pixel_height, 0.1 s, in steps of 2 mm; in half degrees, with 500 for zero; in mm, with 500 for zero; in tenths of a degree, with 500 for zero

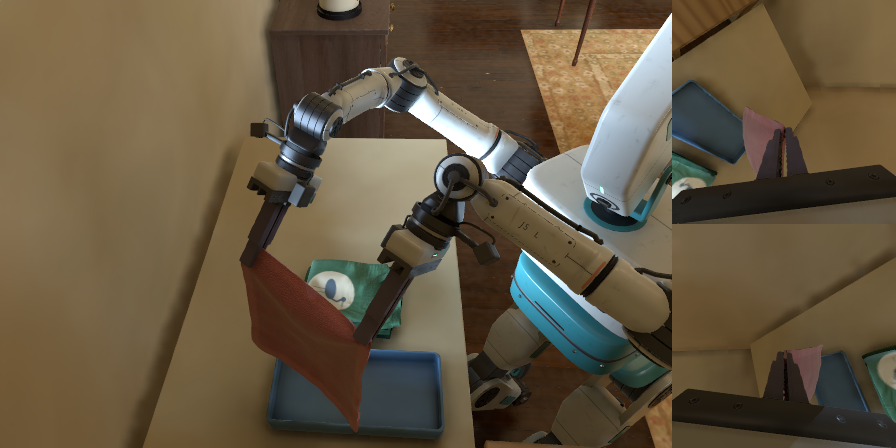R -174 682 590, -48 76 -44, 44 64 63, 3. L 12 671 431, -50 76 -42, -43 -64 -64, 8. Base. Camera 1790, -3 72 70, 100 5 0

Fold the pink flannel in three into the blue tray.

R250257554500500500498 L365332560500500500498 B500500500
